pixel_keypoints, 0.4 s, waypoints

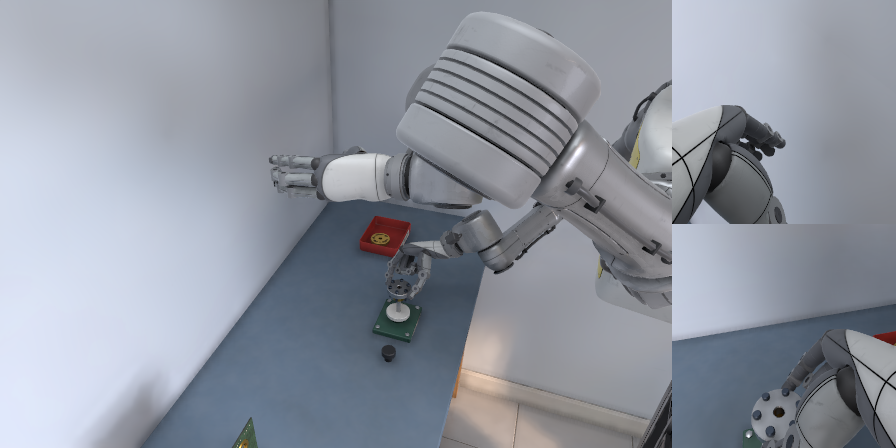R 152 149 1231, -44 89 10, -66 -39 64, 34, tips 13 15 134, 15 82 135, 7 48 68, -11 47 60. L -34 -103 802, -45 -27 85, 89 -25 39, 104, tips 9 10 133, 25 -112 135, 7 -113 135, -11 -113 131. Base. Camera 936, -3 -83 -56

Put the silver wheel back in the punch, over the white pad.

R585530504568602508556590500t501525495i504475494m500500500r500499500 L513422500512389500441413500 B500500500
